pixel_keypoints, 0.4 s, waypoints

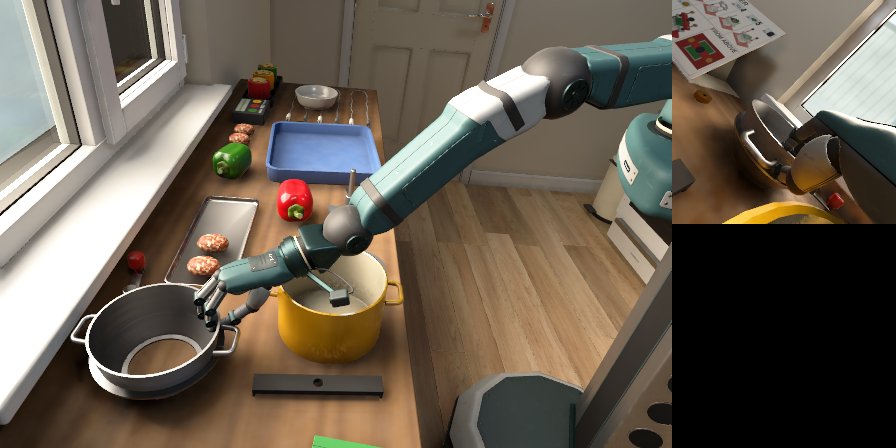R -173 148 692, -51 78 35, -80 -29 -53, 0, tips 16 43 121, 21 56 123, 4 59 123. Base. Camera 583, 7 -83 -56

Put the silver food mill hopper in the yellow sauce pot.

R421546472391641473378638473t502513495i499489497m500494500
